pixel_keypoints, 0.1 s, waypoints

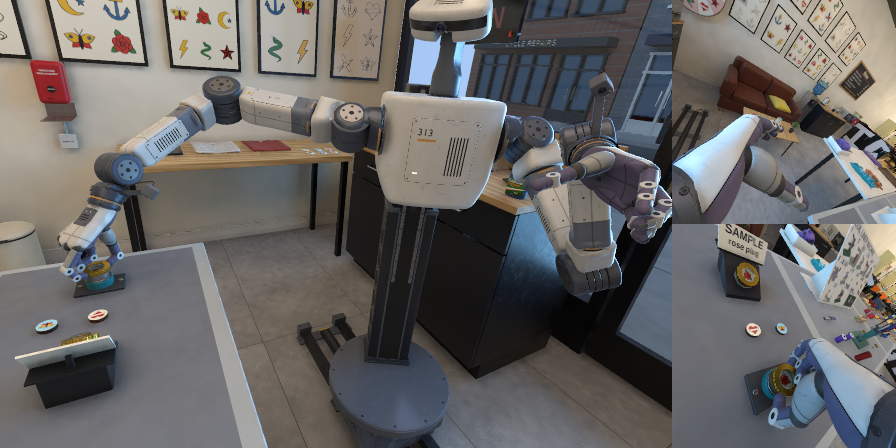R -493 103 707, -7 91 42, -35 37 -86, 25, tips 16 19 106, 17 75 107, 6 43 66, -10 40 58, -21 40 53. L 309 -33 420, -84 41 -35, -50 -35 79, 96, tips 15 12 123, 21 -106 124, 4 -106 125, -13 -107 122, -28 -104 102. Base. Camera 449, 7 -91 -41

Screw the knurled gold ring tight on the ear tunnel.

R250494500272568487255576514t500506499i501493498m500500498r500501499l500501499 L800408500 B500500500
